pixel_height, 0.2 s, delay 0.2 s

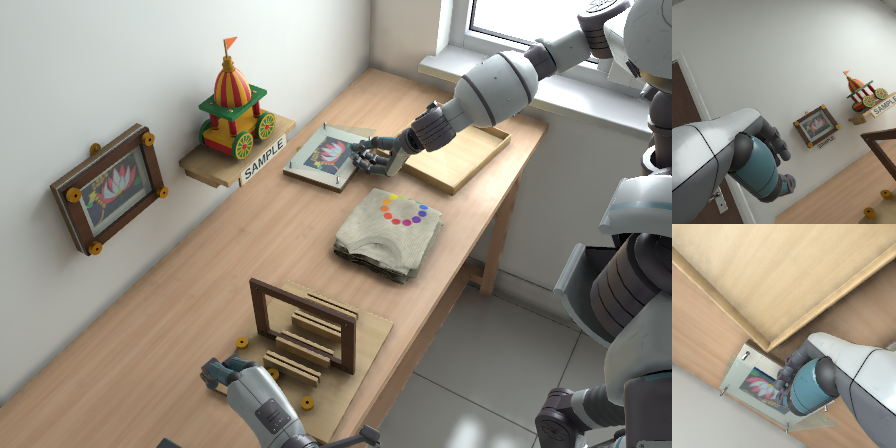R 44 1056 1330, -89 14 44, 12 99 -7, 0, tips 21 49 153, 33 66 154, 8 65 154. L -171 865 517, -56 64 53, 46 77 -44, 24, tips 21 -35 153, 30 -80 155, 6 -80 155. Base. Camera 1112, -1 71 71, 100 1 0

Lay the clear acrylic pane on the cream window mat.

R356152049490499481500t503535484i496483492m499481488 L229388247500500500499t500500500m500500500
